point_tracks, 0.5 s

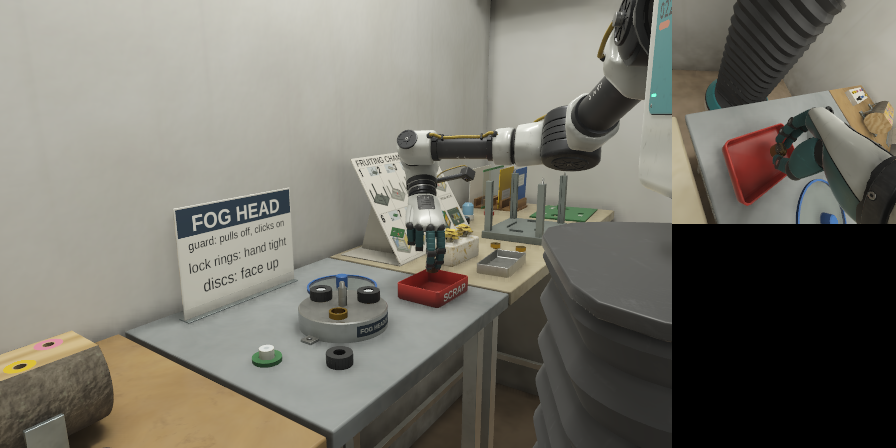R 199 76 1025, 2 98 21, -4 21 -98, 17, tips 15 32 124, 24 64 125, 6 63 126, -10 43 56, -22 42 51. Camera 1234, -3 -98 -21
0: (432.3, 202.8, 1.000)
1: (430.0, 257.4, 1.043)
2: (432.6, 262.5, 1.007)
3: (0.015, 0.032, 0.124)
4: (0.024, 0.064, 0.125)
5: (0.006, 0.063, 0.126)
6: (-0.010, 0.043, 0.056)
7: (-0.022, 0.042, 0.051)

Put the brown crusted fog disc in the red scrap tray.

0: (431.8, 208.4, 1.003)
1: (430.6, 263.6, 1.040)
2: (432.3, 266.8, 1.019)
3: (0.015, 0.041, 0.121)
4: (0.023, 0.059, 0.124)
5: (0.006, 0.058, 0.124)
7: (-0.021, 0.041, 0.052)
